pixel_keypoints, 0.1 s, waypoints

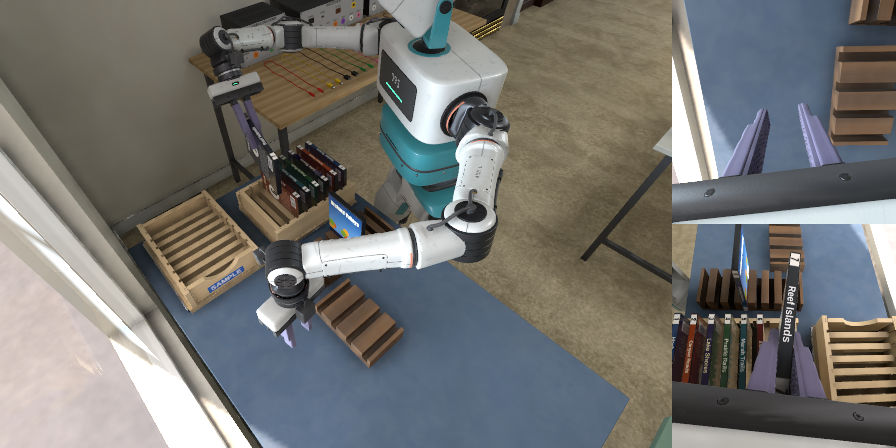R -206 -214 1009, 35 90 25, -84 42 -34, 14. L -79 229 807, 1 64 77, 65 -59 49, 38. Base. Camera 1693, -1 -64 -77

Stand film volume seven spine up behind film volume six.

R404348553430404549422411550 L457618499471645499452675499 B500500500
